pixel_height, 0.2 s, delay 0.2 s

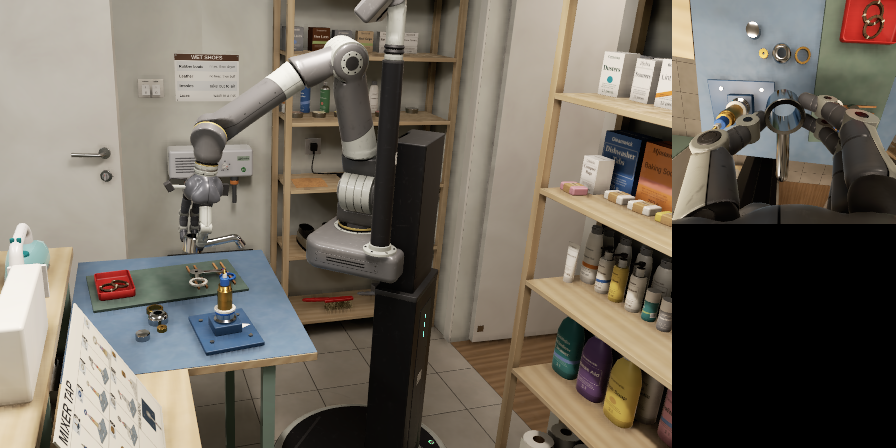R -337 606 1585, -13 99 -4, -40 -2 91, 40, tips 0 -32 175, 30 27 177, 0 31 178, -30 103 174. Base. Camera 834, 2 33 94, 100 -5 0

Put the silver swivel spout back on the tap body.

R218240245507497490485t500529489i500479493m500476492r500507495 B500500500
